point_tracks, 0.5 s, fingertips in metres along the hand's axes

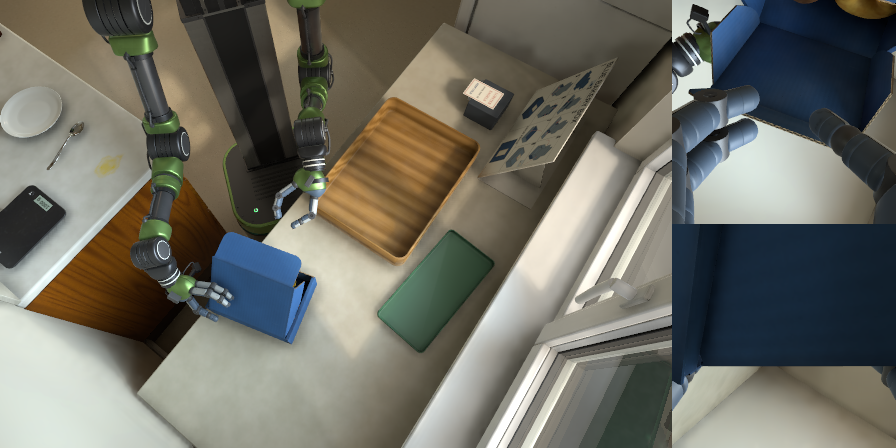R -317 231 1219, 83 53 16, 49 -56 -67, 96, tips 0 -57 145, 12 57 146, -12 56 147. L -130 -15 1192, -54 84 9, 84 54 3, 32, tips 0 25 145, 12 -24 147, -12 -24 147. Base. Camera 2120, -3 -37 -93
0: (179.4, 285.5, 1.200)
1: (212.2, 316.7, 1.258)
2: (225.4, 298.4, 1.180)
3 thumb: (0.000, -0.057, 0.145)
4 index: (0.012, 0.057, 0.146)
5 middle: (-0.012, 0.056, 0.147)
10: (310.5, 179.2, 1.181)
11: (294.5, 222.4, 1.193)
12: (278.2, 212.0, 1.191)
13 thumb: (0.000, 0.025, 0.145)
14 index: (0.012, -0.024, 0.147)
15 middle: (-0.012, -0.024, 0.147)
base: (0.000, 0.000, 0.000)

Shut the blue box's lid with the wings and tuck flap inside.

0: (179.7, 285.5, 1.200)
1: (212.4, 316.7, 1.258)
2: (225.6, 298.5, 1.181)
4 index: (0.012, 0.054, 0.147)
10: (286.0, 184.8, 1.112)
11: (261.4, 224.8, 1.143)
12: (244.1, 210.2, 1.121)
13 thumb: (0.000, 0.028, 0.145)
14 index: (0.012, -0.027, 0.147)
15 middle: (-0.012, -0.027, 0.147)
